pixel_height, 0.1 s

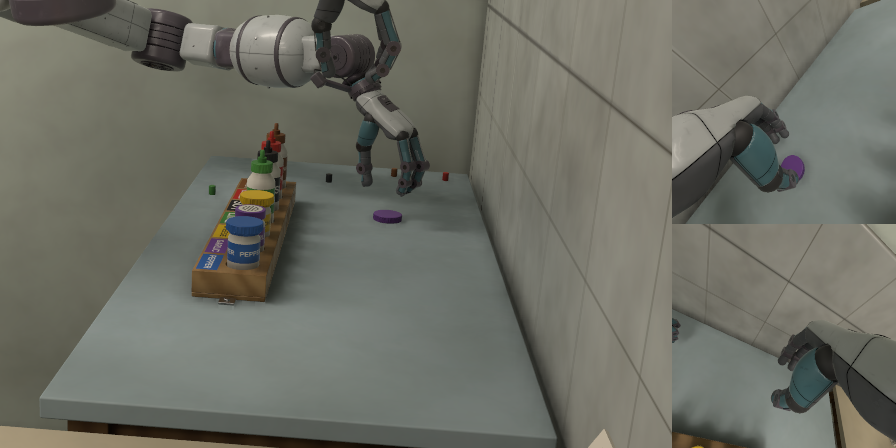R 37 217 1522, 0 100 0, 99 0 -17, 46, tips 21 24 153, 34 91 154, 9 91 154. L 126 474 1857, 1 100 -2, -83 2 55, 61, tips 21 -17 153, 34 -99 155, 9 -99 155. Base. Camera 554, 2 29 96, 100 -7 0

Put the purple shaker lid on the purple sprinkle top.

R350067337500500500499t500500500i500500500m500500500 L389193052501502499501t500500500i500500500m500500500 B500500500
